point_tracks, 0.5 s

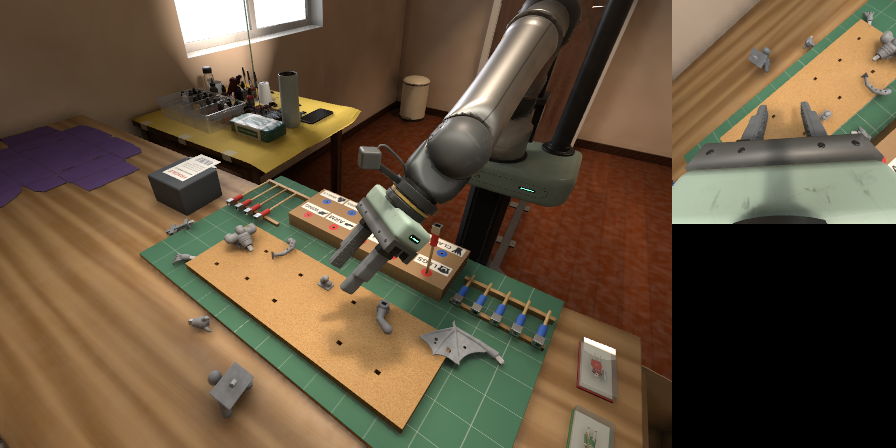R 13 67 500, -64 73 25, -27 -52 81, 47. Base. Camera 491, 0 -79 -61
0: (401.7, 207.8, 0.469)
1: (351.1, 285.9, 0.473)
2: (337.5, 256.2, 0.527)
base: (0.000, 0.000, 0.000)

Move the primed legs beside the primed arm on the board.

0: (365.8, 237.7, 0.491)
1: (320.7, 317.5, 0.472)
2: (296.7, 285.7, 0.516)
